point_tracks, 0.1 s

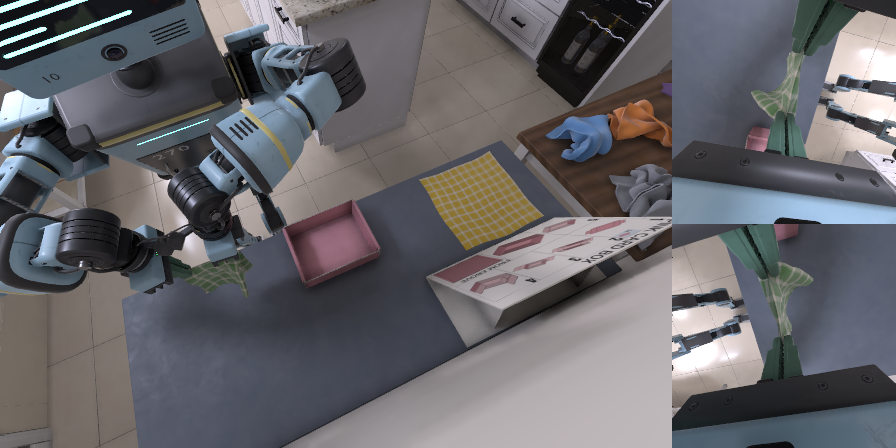R -316 99 640, 22 37 90, 40 81 -43, 3. L -229 65 653, -9 51 86, -39 -81 44, 2. Base. Camera 819, -6 -45 -89
0: (137.1, 254.3, 0.532)
1: (182.0, 265.6, 0.645)
2: (184.1, 275.2, 0.635)
10: (213.2, 225.0, 0.550)
11: (226.0, 249.1, 0.657)
12: (228.5, 257.9, 0.648)
base: (0.000, 0.000, 0.000)

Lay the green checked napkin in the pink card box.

0: (137.5, 254.3, 0.532)
1: (182.3, 265.8, 0.645)
2: (184.3, 274.8, 0.636)
10: (213.5, 224.9, 0.550)
11: (226.3, 249.1, 0.657)
12: (228.7, 257.7, 0.648)
base: (0.000, 0.027, -0.001)
